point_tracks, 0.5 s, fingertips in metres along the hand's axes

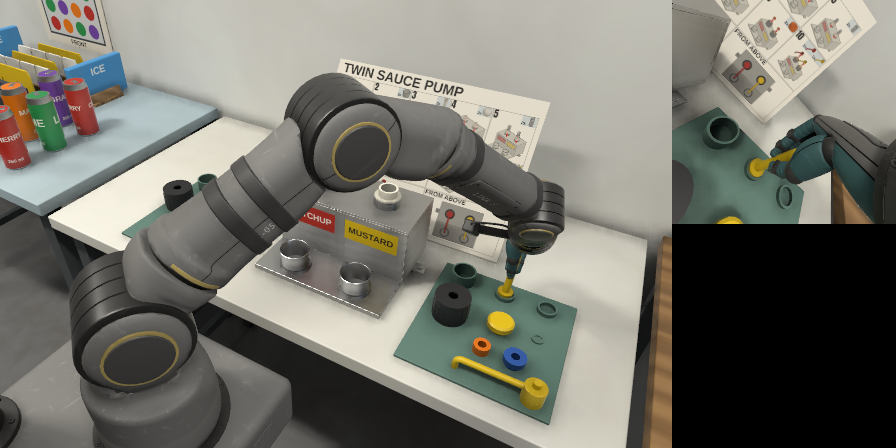R 290 74 830, -2 80 60, 49 -52 70, 4, tips 13 30 104, 20 45 105, 6 47 105. Base. Camera 616, 2 -80 -60
0: (530.5, 208.2, 0.758)
1: (510.3, 272.1, 0.822)
2: (513.8, 263.8, 0.838)
3 thumb: (0.013, 0.030, 0.104)
4 index: (0.020, 0.045, 0.105)
5 middle: (0.006, 0.047, 0.105)
base: (0.000, 0.000, 0.000)

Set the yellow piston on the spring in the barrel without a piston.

0: (524.0, 158.5, 0.722)
1: (503.6, 228.8, 0.787)
2: (506.9, 222.2, 0.801)
3 thumb: (0.014, 0.045, 0.098)
4 index: (0.018, 0.037, 0.102)
5 middle: (0.005, 0.038, 0.101)
